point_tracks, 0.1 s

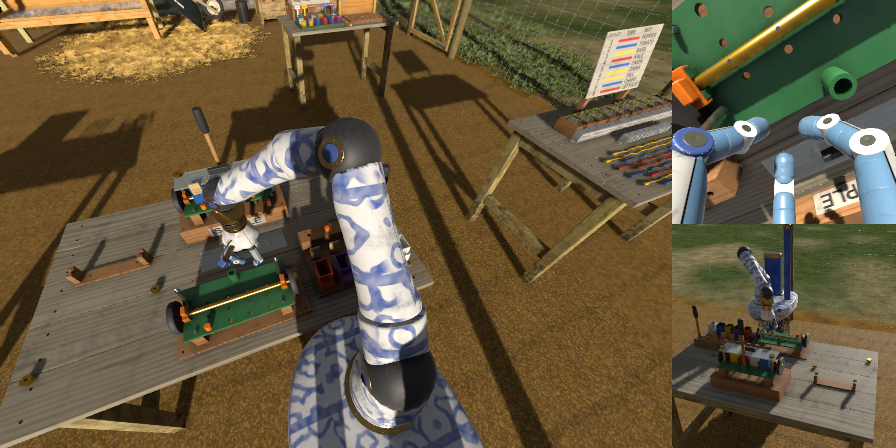R -247 97 757, 0 64 77, -77 -49 41, 29, tips 0 -22 146, 20 11 147, -20 12 146. Base. Camera 784, 0 -64 -77
0: (237.8, 230.7, 0.665)
1: (255.2, 261.1, 0.747)
2: (244.2, 251.9, 0.767)
3: (0.000, -0.022, 0.146)
4: (0.020, 0.011, 0.147)
5: (-0.020, 0.012, 0.146)
base: (0.000, 0.000, 0.000)

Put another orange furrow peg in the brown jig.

0: (255.5, 218.6, 0.692)
1: (270.6, 249.1, 0.774)
2: (259.6, 240.5, 0.795)
4: (0.021, 0.011, 0.146)
